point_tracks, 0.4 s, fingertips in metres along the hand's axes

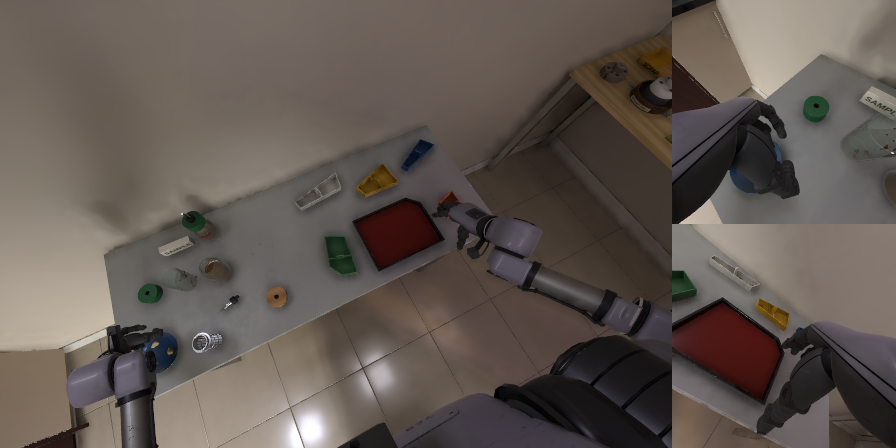R 334 16 796, 0 36 93, -43 -84 33, 96, tips 15 -12 123, 26 105 124, 5 106 125, -16 106 122, -40 102 103. L -510 292 745, 31 -7 95, 94 -11 -31, 20, tips 15 -21 108, 23 -69 110, 5 -43 75, -11 -40 66, -27 -38 59. Base. Camera 895, 0 -36 -93
0: (466.1, 212.1, 0.684)
1: (459.0, 245.3, 0.777)
2: (436.9, 212.1, 0.815)
3 thumb: (0.015, -0.012, 0.123)
4 index: (0.026, 0.105, 0.124)
5 middle: (0.005, 0.106, 0.125)
6 ring: (-0.016, 0.106, 0.122)
7 little: (-0.040, 0.102, 0.103)
10: (102.3, 350.6, 0.631)
11: (156.5, 328.3, 0.739)
12: (146.1, 328.1, 0.751)
13 thumb: (0.015, -0.021, 0.108)
14 index: (0.023, -0.069, 0.110)
15 middle: (0.005, -0.043, 0.075)
16 ring: (-0.011, -0.040, 0.066)
17 little: (-0.027, -0.038, 0.059)
base: (0.000, 0.000, 0.000)

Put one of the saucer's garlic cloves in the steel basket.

0: (466.1, 212.0, 0.684)
1: (459.0, 245.3, 0.777)
2: (436.9, 212.0, 0.815)
10: (107.7, 362.1, 0.625)
11: (158.1, 340.3, 0.738)
12: (148.3, 343.9, 0.745)
13 thumb: (0.015, -0.025, 0.108)
14 index: (0.022, -0.067, 0.109)
